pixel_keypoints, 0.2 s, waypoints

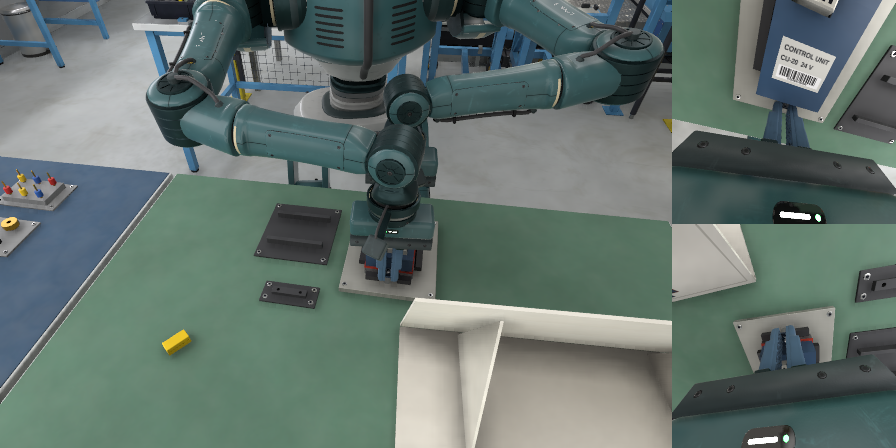R 80 72 662, 4 74 67, -99 -5 11, 8. L 108 -24 763, 3 72 69, -99 -6 11, 8. Base. Camera 1400, -3 -73 -68

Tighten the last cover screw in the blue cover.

R550479505555579487539554521 L567395496556471511570490481 B500500500
